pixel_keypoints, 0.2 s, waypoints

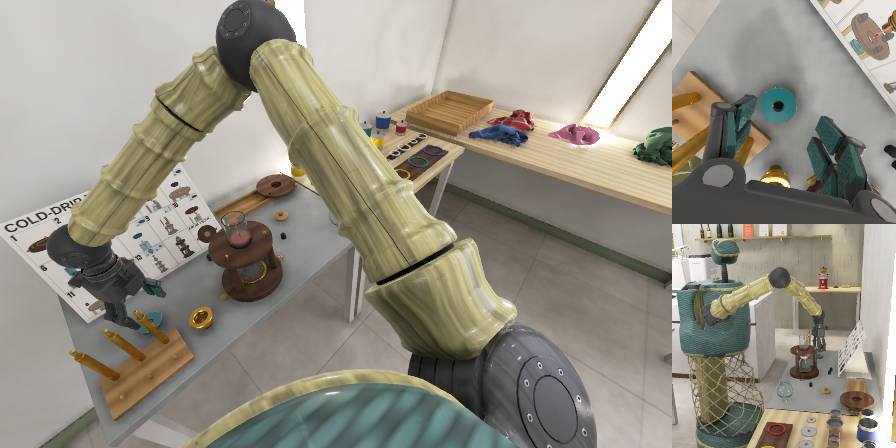R -483 206 644, -2 72 69, 23 -67 71, 76. Camera 669, 0 -73 -68

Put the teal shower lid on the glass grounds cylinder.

R279592519292659518320607516
